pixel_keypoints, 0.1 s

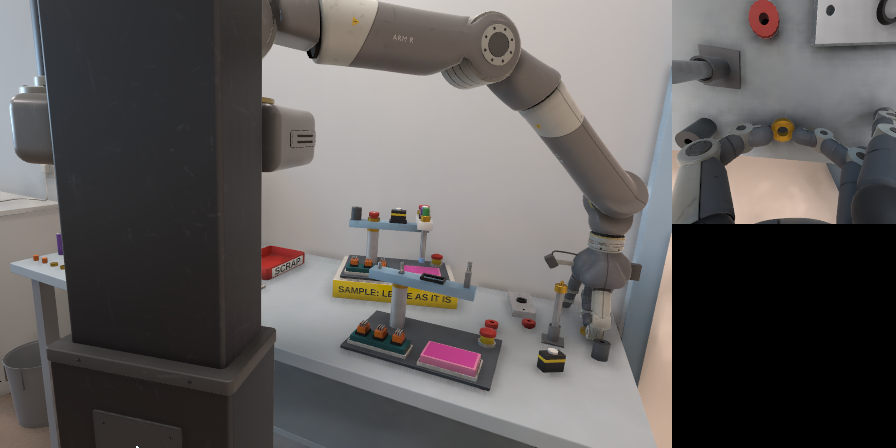R 522 218 862, -3 97 24, 38 -21 90, 22, tips 0 -25 157, 30 117 163, 0 20 160, -30 113 166. Base. Camera 385, 4 -98 -21

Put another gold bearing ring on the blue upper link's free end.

R763559495753646503751638487t500504499i500497502m500495498r500497502 B500500500
